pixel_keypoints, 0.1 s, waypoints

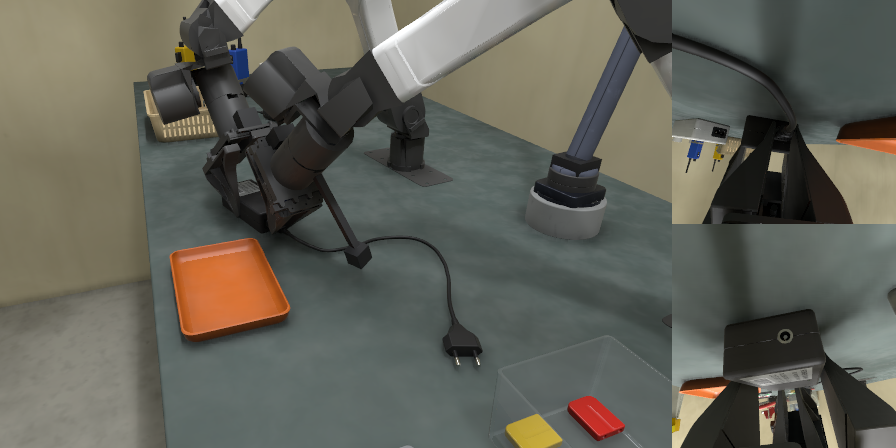R -124 -30 738, 38 92 -7, 79 -28 55, 55. L -76 2 667, -46 34 82, -78 28 -55, 16. Camera 329, 0 -89 -46

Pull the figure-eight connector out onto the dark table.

R388362501398478503435461496 L494451466450522471466512464
